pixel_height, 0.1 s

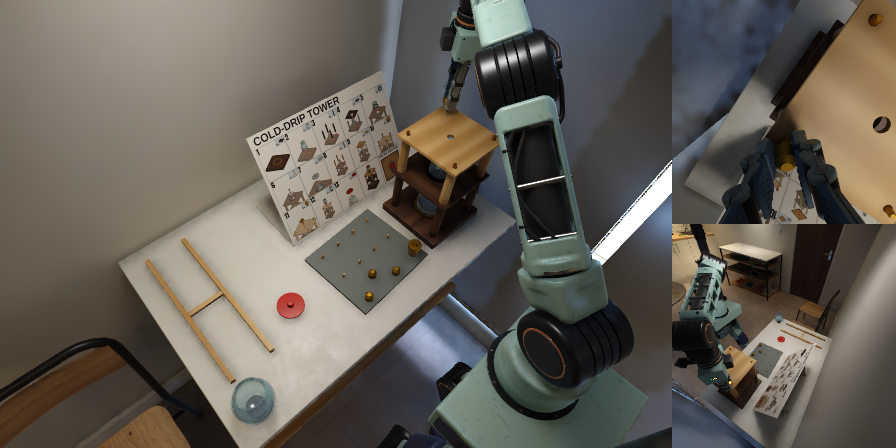R 273 613 837, 0 100 1, 1 1 -100, 18. Base. Camera 914, 1 80 60, 100 -1 0

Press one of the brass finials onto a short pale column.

R449099297500500500493 B500500500
